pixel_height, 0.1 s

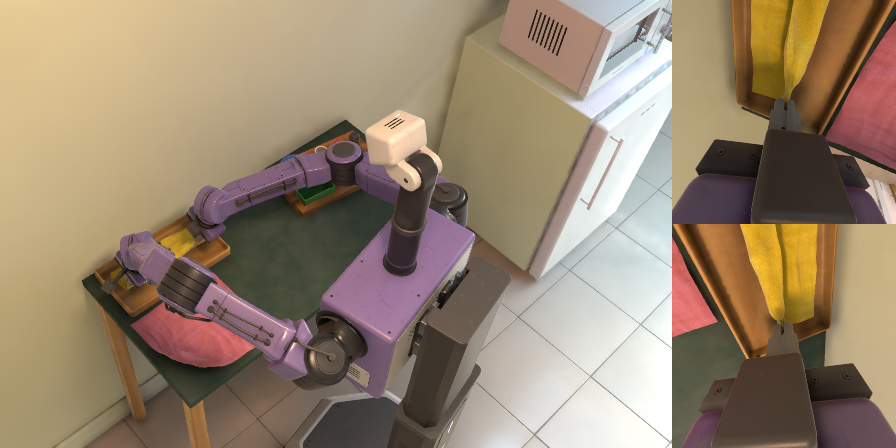R -249 1611 1248, -24 93 27, -64 -36 68, 2. L -402 1612 1103, -25 93 26, 64 36 -67, 3. Base. Camera 1672, 5 78 63, 100 -7 0

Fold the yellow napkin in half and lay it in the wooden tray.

R206247035495500497498 L138290034496500496502 B500500500
